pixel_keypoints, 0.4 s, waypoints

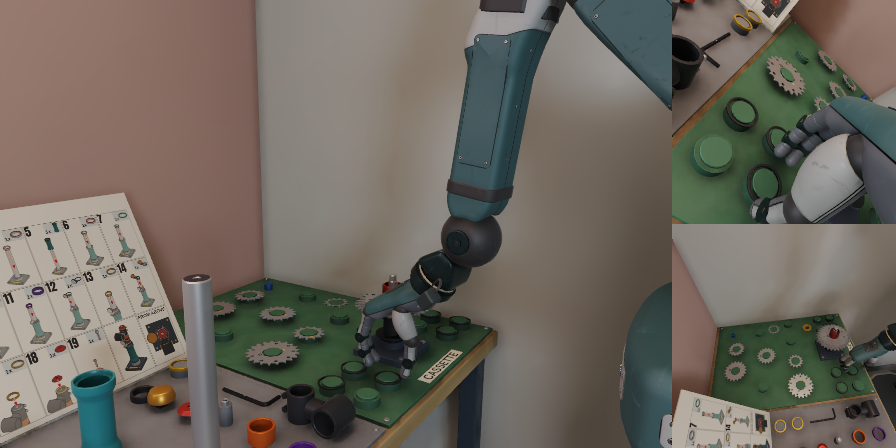R 76 205 812, -1 98 22, -76 -15 64, 46, tips 15 16 124, 21 77 126, 4 78 125. Base. Camera 405, -1 -98 -20

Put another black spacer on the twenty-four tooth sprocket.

R552607505570733504531710507t500500500i500500500m500500500 B500500500
